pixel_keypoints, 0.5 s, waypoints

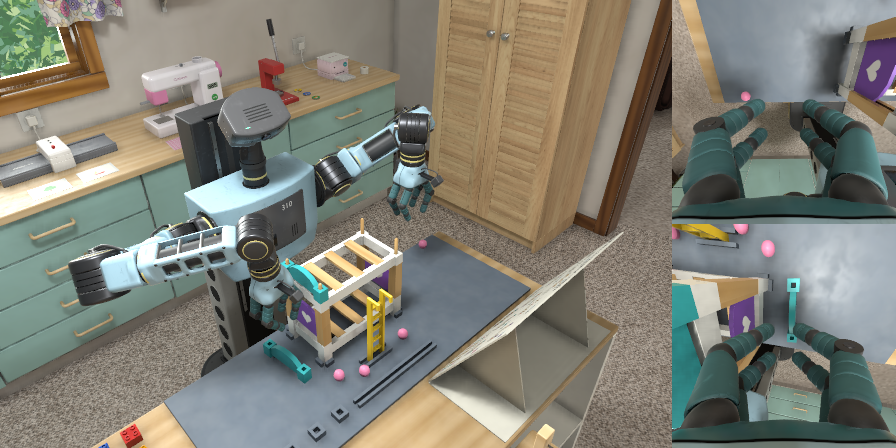R -114 189 1074, 14 75 65, -66 56 -50, 18, tips 19 -17 131, 19 17 131, -19 17 131, -19 -17 131. L 187 -38 1315, 4 83 56, -77 39 -51, 38, tips 19 27 131, 19 -27 131, -19 -27 131, -19 27 131. Base. Camera 923, -4 -82 -57

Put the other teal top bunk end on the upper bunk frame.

R437644569455687562445702566t500500500i500500500m500500500r500500500 L575413500564484498581469501t500500500m500500500r500501500 B500500500
